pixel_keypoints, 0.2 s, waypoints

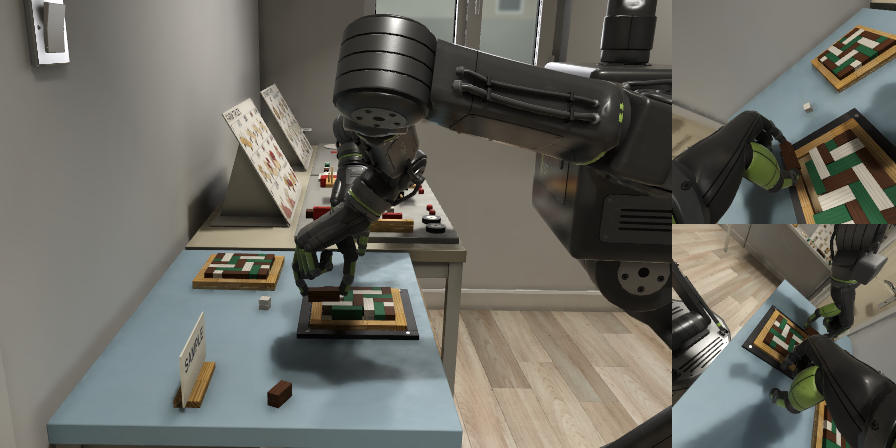R 46 35 1108, -1 96 28, -2 28 -96, 20, tips 15 22 124, 15 71 126, 6 44 74, -10 40 66, -21 39 60. L -20 96 937, -1 96 28, 100 0 3, 28, tips 15 -16 124, 15 -74 126, 6 -44 65, -10 -41 58, -21 -41 53. Base. Camera 419, 1 -96 -28

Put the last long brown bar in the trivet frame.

R526430500524522502525534498t500500500i500500500m500499499l499500500 L505484499514598498493597500t501488498i501512497m500500499r500500499l500500499 B500500500
